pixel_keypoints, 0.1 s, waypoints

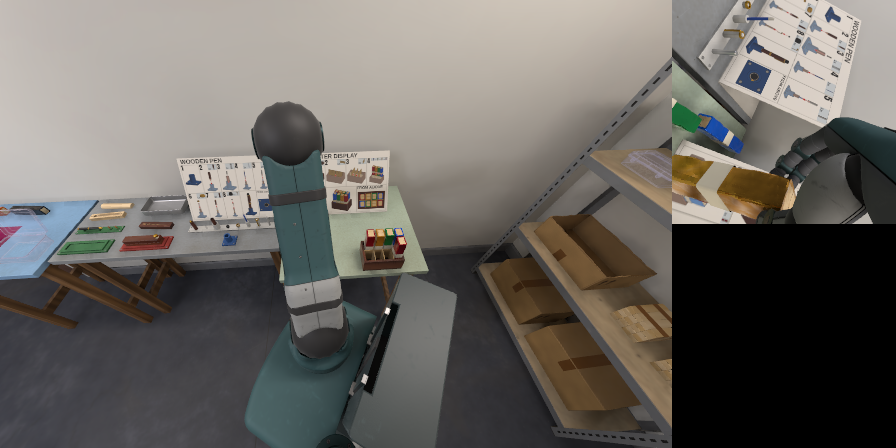R -120 -124 907, 43 -7 90, -86 -35 38, 26, tips 14 27 124, 24 66 125, 6 68 126. Base. Head -64 50. Camera 855, 0 -64 -77

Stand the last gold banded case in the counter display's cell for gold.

R451450498473454501467451495t501516496i499492498m499492497 B488500508 E502500
